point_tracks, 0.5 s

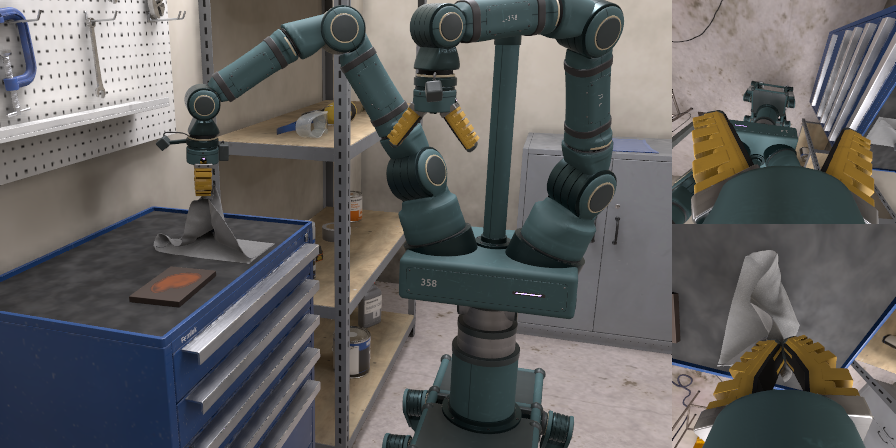R -299 -78 1519, -6 94 35, -23 -35 91, 0. L 162 -127 1134, 0 96 29, -95 -9 30, 87. Camera 604, 0 -96 -29
0: (201.5, 135.9, 1.477)
1: (202.0, 189.8, 1.510)
2: (201.5, 187.0, 1.528)
10: (434.6, 74.0, 1.099)
11: (400.3, 145.4, 1.150)
12: (463.7, 149.1, 1.118)

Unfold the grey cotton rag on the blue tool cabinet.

0: (199.3, 139.3, 1.578)
1: (198.6, 189.9, 1.609)
2: (197.0, 187.2, 1.627)
10: (434.4, 74.1, 1.099)
11: (400.1, 145.6, 1.150)
12: (463.6, 149.2, 1.117)
